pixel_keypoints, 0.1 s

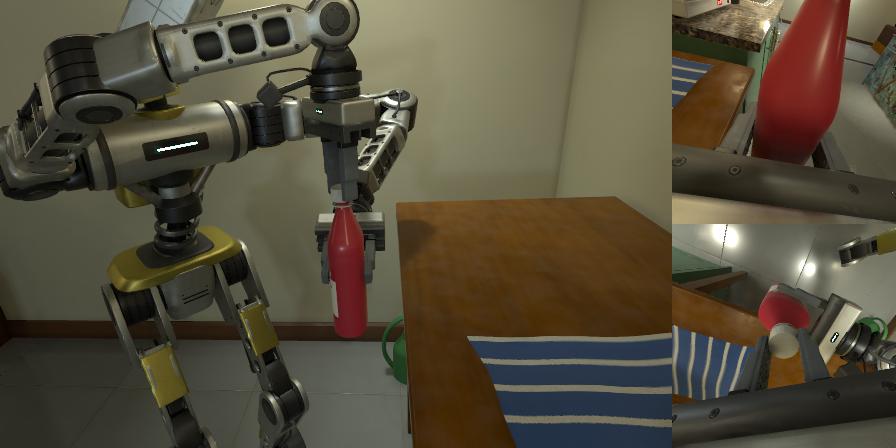R 9 -50 581, 8 92 38, -48 -30 82, 29. L 16 73 621, -9 62 -78, -99 3 13, 52. Camera 433, -7 -92 -39

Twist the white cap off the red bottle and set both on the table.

R500311498517447516493442486 L515497499488571498532572499
